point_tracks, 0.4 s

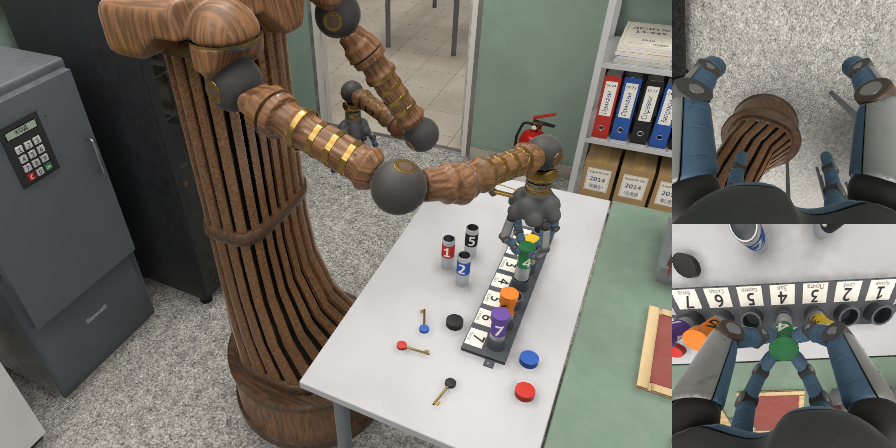R 492 58 1483, 7 78 62, 97 -20 15, 36, tips 0 -28 177, 28 1 177, -1 28 178, -29 0 178. L 76 -259 2269, 6 79 61, 77 -43 47, 195, tips 0 110 179, 110 0 179, 0 -110 179, -110 0 179. Base. Camera 1937, -6 -79 -61
0: (532.8, 208.4, 1.409)
1: (516.0, 247.9, 1.479)
2: (536.1, 243.3, 1.487)
3: (0.000, -0.028, 0.177)
4: (0.028, 0.001, 0.177)
5: (-0.001, 0.028, 0.178)
6: (-0.029, 0.000, 0.178)
10: (352.9, 130.3, 2.196)
11: (374.4, 147.4, 2.320)
12: (333.1, 167.7, 2.218)
13: (0.000, 0.110, 0.179)
14: (0.110, 0.000, 0.179)
15: (0.000, -0.110, 0.179)
16: (-0.110, 0.000, 0.179)
base: (0.000, 0.000, 0.000)

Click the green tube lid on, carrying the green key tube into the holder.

0: (530.9, 216.4, 1.425)
1: (517.0, 254.5, 1.496)
2: (531.7, 251.1, 1.502)
3: (0.000, -0.002, 0.162)
4: (-0.008, 0.000, 0.155)
5: (0.000, -0.010, 0.154)
6: (0.009, 0.000, 0.154)
10: (352.9, 130.3, 2.196)
11: (374.5, 147.4, 2.320)
12: (333.1, 167.8, 2.218)
